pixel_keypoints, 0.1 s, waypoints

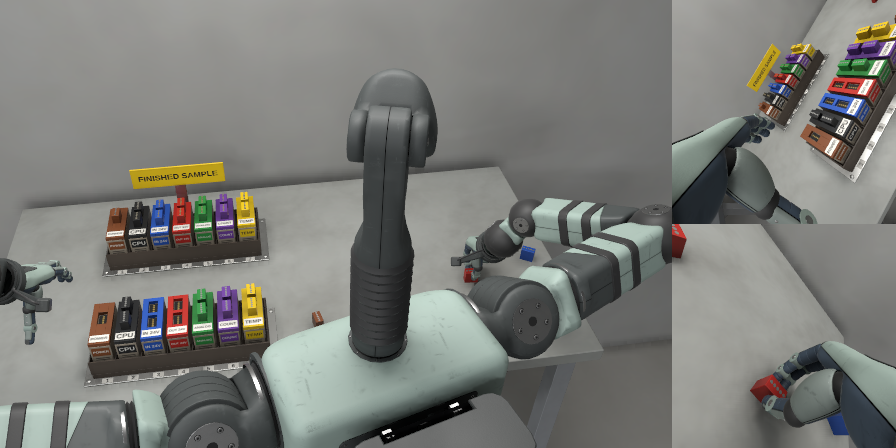R 290 100 1431, 1 76 64, -8 -64 76, 12, tips 13 26 104, 19 50 105, 6 50 105, -9 34 51. L -457 139 1080, 1 76 65, -11 64 -76, 81, tips 13 27 93, 18 -105 93, 4 -106 95, -11 -106 91. Base. Camera 1873, 0 -77 -64

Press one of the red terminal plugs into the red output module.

R640499495634569499632559492t501509497i499495498m500495498r500500498 L193546500201664500229594500t500500499i500499500m500500500r500500500 B500500500
